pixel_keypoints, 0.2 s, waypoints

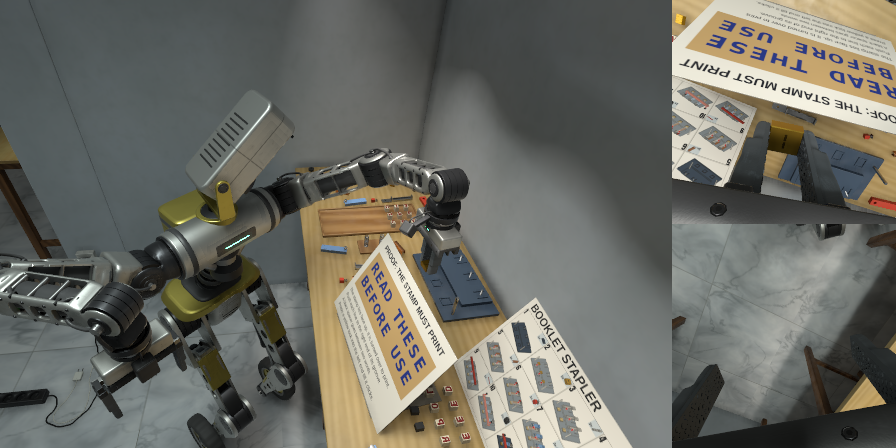R -327 285 723, -4 78 63, 68 -44 59, 110. L 208 88 918, -4 78 63, -29 -61 74, 25. Base. Camera 1009, 4 -78 -63

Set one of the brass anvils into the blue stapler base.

R296679500 L614474540599528532608544540 B500500500
